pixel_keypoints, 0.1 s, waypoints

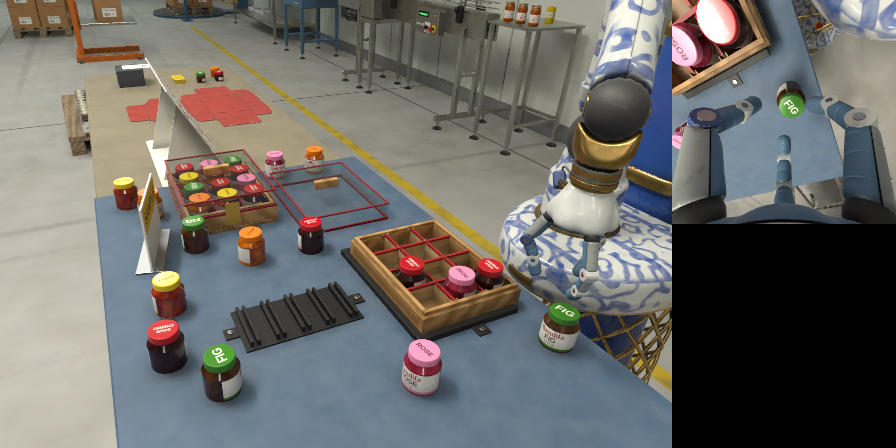R 336 76 736, -3 86 50, 87 27 -42, 58, tips 0 -37 147, 32 18 146, -32 19 147. Base. Camera 545, 2 -87 -49

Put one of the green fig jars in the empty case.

R755487494706582492759606494t500501499i500500500m500500500 B500500500
